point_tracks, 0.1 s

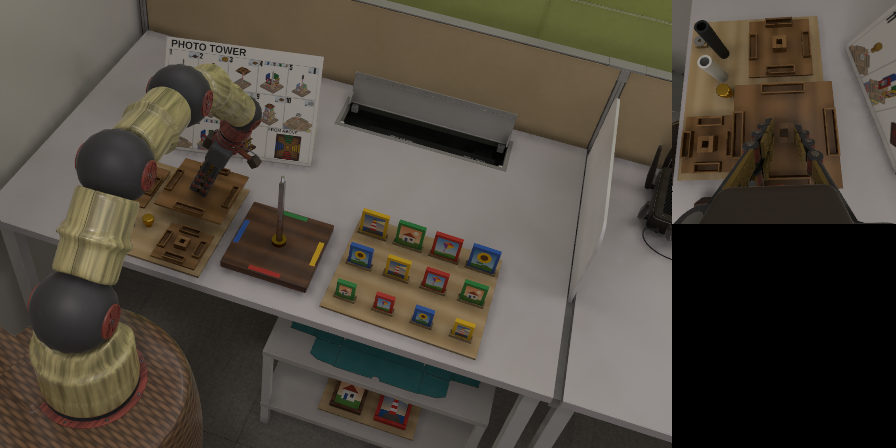R -333 -105 1935, -45 52 72, 30 -67 68, 30. Base. Camera 1454, 9 -68 -73
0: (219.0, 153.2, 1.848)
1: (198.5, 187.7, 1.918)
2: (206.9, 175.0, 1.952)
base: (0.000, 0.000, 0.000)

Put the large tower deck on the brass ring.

0: (228.7, 138.0, 1.801)
1: (208.2, 172.6, 1.874)
2: (214.6, 162.9, 1.900)
